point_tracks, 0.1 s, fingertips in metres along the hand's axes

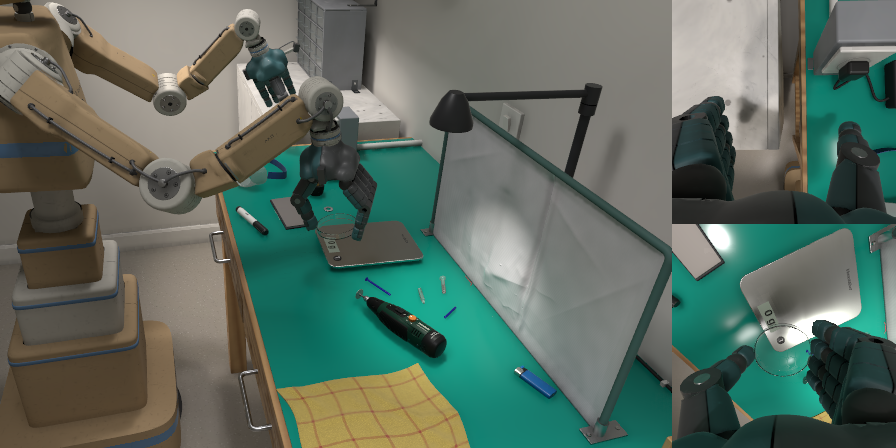R 2 -10 1229, 12 86 50, 98 -1 -21, 80, tips 0 -57 180, 43 49 184, 14 49 184, -14 49 184, -43 49 184. L -159 -376 1811, 36 73 58, 29 50 -81, 156, tips 0 97 180, 43 -93 183, 14 -93 183, -14 -93 183, -43 -93 183. Camera 727, 5 -86 -51
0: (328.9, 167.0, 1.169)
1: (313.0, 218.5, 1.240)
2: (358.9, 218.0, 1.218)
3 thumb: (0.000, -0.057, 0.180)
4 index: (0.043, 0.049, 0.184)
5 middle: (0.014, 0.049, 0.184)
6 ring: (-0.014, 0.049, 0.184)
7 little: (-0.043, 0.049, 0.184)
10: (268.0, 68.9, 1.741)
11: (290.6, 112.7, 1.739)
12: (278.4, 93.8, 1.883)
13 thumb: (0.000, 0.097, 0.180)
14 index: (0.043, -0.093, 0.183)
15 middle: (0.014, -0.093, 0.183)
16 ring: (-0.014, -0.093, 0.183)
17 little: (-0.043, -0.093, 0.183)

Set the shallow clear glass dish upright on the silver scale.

0: (343.5, 161.4, 1.205)
1: (328.8, 211.9, 1.272)
2: (367.5, 210.9, 1.260)
3 thumb: (0.000, -0.049, 0.180)
4 index: (0.043, 0.047, 0.184)
5 middle: (0.014, 0.047, 0.184)
6 ring: (-0.014, 0.047, 0.184)
7 little: (-0.043, 0.047, 0.184)
10: (268.1, 68.9, 1.741)
11: (290.6, 112.7, 1.739)
12: (278.4, 93.9, 1.882)
